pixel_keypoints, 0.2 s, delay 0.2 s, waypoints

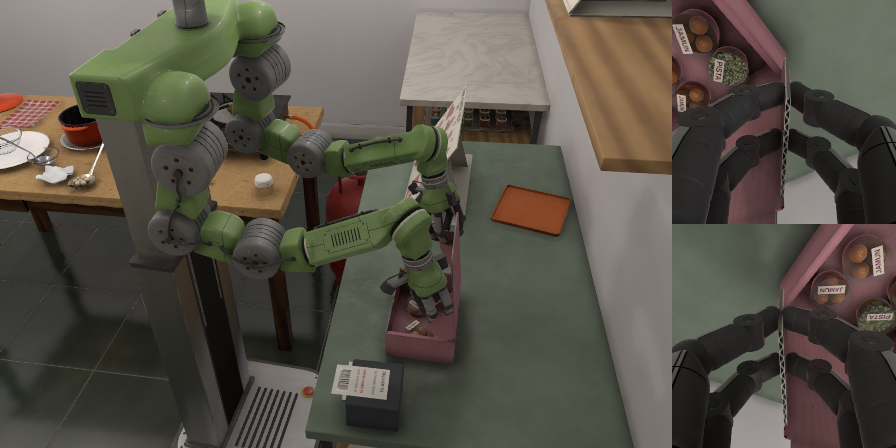R 210 183 1263, 31 74 59, -35 -49 80, 0, tips 19 -7 146, 18 5 145, -18 6 146, -18 -6 146. L 271 33 1454, 27 85 46, 75 -48 45, 0, tips 19 7 146, 18 -5 146, -18 -6 146, -18 6 146. Base. Camera 1098, -4 -79 -61

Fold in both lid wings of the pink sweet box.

R573558526591626514591613517t500524485i500465476m500464474r500536475 L587467494602523497601531493t500475484i500538472m500535475r500465475 B500500500
